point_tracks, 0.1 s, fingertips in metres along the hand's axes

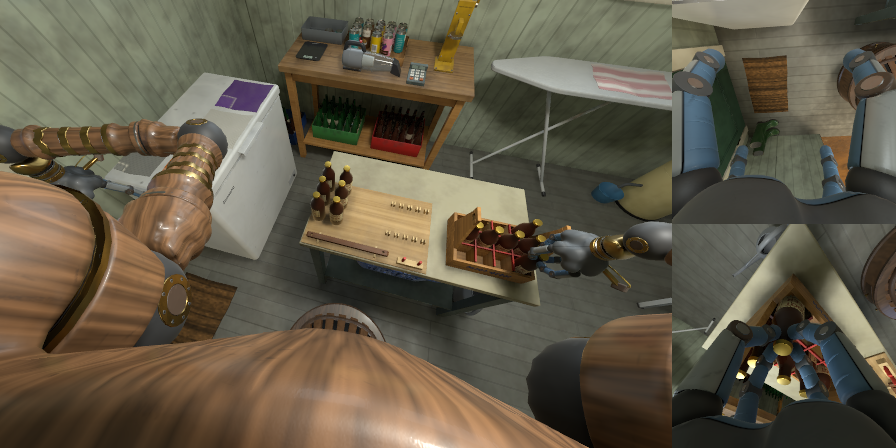R 686 113 743, 5 27 96, -97 -23 12, 22, tips 0 -20 179, 20 0 179, 0 22 179, -22 0 179. L -739 -44 744, 0 47 88, 90 -39 21, 195, tips 0 110 179, 110 0 179, 0 -110 179, -110 0 179. Base. Camera 876, 0 -46 -89
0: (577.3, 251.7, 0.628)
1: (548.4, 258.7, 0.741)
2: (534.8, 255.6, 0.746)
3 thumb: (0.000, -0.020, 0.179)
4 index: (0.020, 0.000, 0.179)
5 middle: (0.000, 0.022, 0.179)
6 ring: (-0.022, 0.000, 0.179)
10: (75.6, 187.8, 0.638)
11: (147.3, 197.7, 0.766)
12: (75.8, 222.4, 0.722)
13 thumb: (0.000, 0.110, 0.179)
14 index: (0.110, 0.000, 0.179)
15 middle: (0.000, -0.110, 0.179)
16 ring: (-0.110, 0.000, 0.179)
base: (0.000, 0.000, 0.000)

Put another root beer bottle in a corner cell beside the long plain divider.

0: (576.7, 252.0, 0.630)
1: (548.2, 259.1, 0.743)
2: (534.3, 255.9, 0.748)
3 thumb: (0.000, -0.020, 0.178)
4 index: (0.022, 0.001, 0.179)
6 ring: (-0.023, 0.000, 0.179)
10: (75.6, 187.7, 0.638)
11: (147.3, 197.7, 0.766)
12: (75.7, 222.4, 0.721)
